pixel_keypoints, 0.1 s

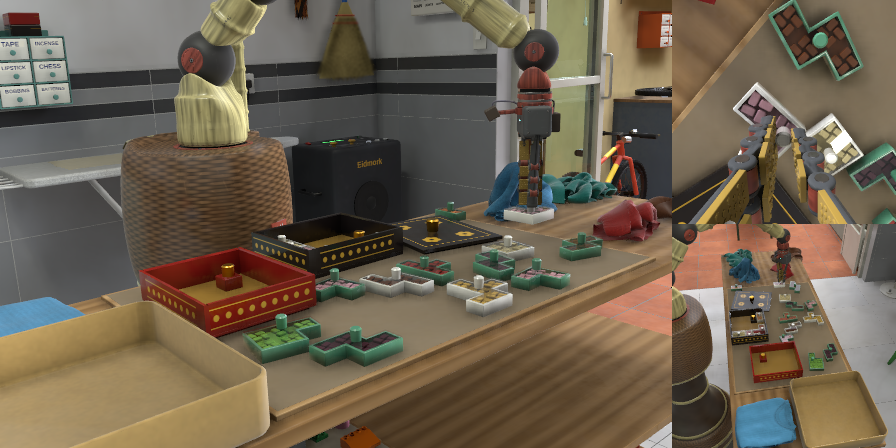R 385 -54 1340, 4 97 24, -11 24 -96, 13. Base. Camera 398, -4 -97 -24

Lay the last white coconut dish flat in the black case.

R683350500680439496680442506
